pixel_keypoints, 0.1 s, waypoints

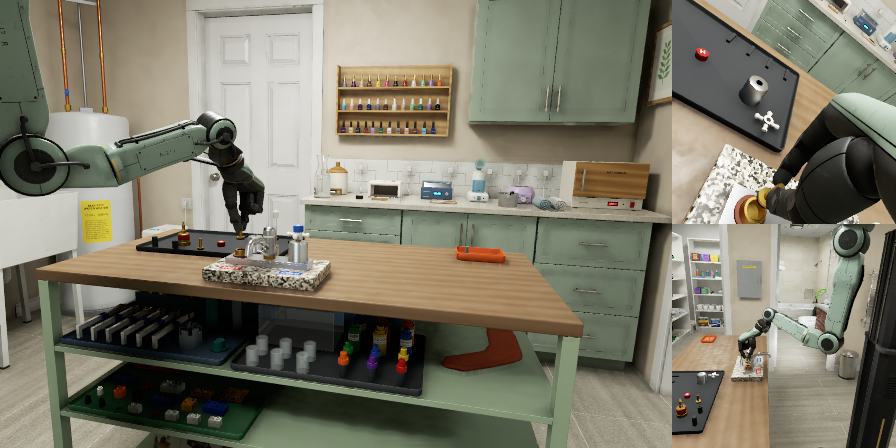R -242 2 1101, -3 98 18, 35 -16 92, 0, tips 19 46 148, 22 69 150, 9 54 76, -13 51 68. Base. Camera 1143, 2 -99 -17

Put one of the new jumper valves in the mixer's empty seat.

R405436499403507498408506498t501509498i501492497m500500500r500499500 B500500500
